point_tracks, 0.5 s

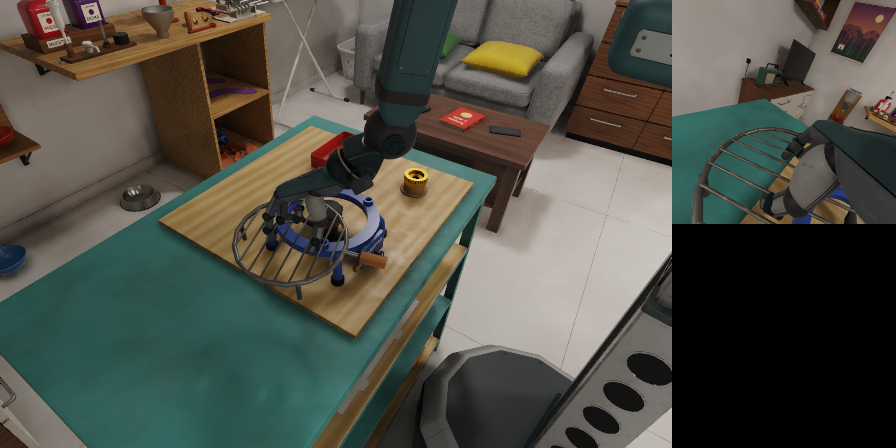R -75 28 678, -21 91 37, -94 -29 19, 36, tips 15 12 124, 15 81 125, 6 45 63. Camera 605, 2 -76 -65
0: (302.2, 170.2, 0.634)
1: (305.0, 245.0, 0.672)
2: (273.9, 234.9, 0.683)
3: (0.015, 0.012, 0.124)
4: (0.015, 0.081, 0.125)
5: (0.006, 0.045, 0.063)

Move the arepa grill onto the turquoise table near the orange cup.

0: (271.5, 235.1, 0.576)
1: (276.5, 311.7, 0.615)
2: (249.8, 306.2, 0.618)
3: (0.015, 0.022, 0.124)
4: (0.015, 0.071, 0.124)
